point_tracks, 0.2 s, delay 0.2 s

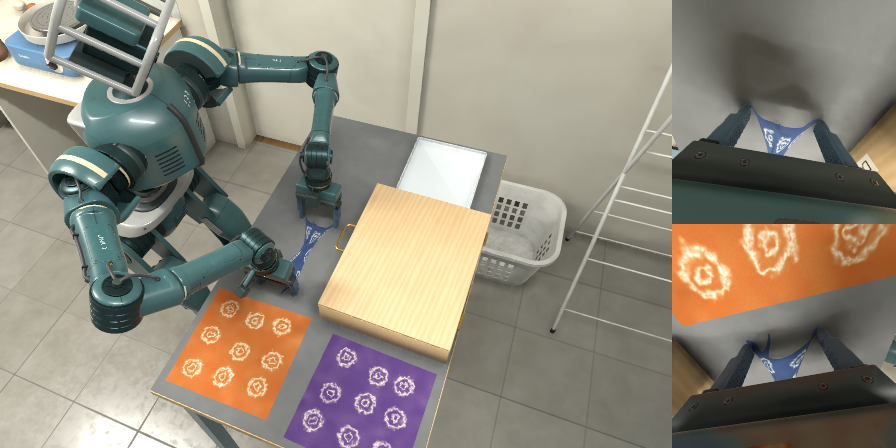R -146 148 1254, 10 49 86, -93 -25 26, 89. L -45 -16 1374, -1 71 70, 93 27 -26, 88. Base. Camera 1091, -5 -61 -79
0: (264.9, 262.5, 1.150)
1: (296.1, 289.5, 1.240)
2: (256.0, 276.8, 1.268)
10: (317.4, 183.0, 1.289)
11: (336.7, 222.4, 1.360)
12: (300.0, 211.7, 1.388)
base: (0.000, 0.000, 0.000)

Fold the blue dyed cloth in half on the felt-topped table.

0: (265.5, 271.7, 1.162)
1: (295.2, 301.2, 1.249)
2: (252.8, 286.2, 1.278)
10: (319.5, 188.8, 1.311)
11: (339.9, 226.3, 1.386)
12: (300.3, 214.4, 1.414)
